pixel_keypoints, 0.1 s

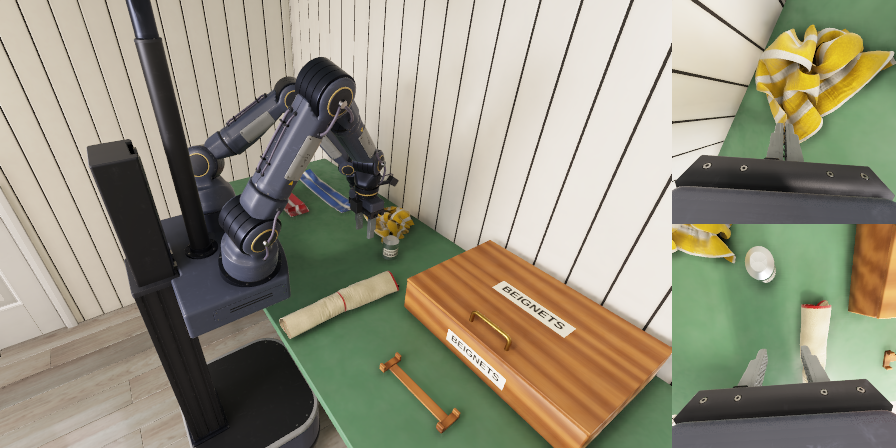R 87 17 1095, 0 84 55, 53 47 -71, 47. L 139 -87 1435, 44 57 69, -45 81 -38, 2. Base. Camera 794, -1 -84 -55

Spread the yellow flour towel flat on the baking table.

R529455500 L521432498532468495534459501 B500500500
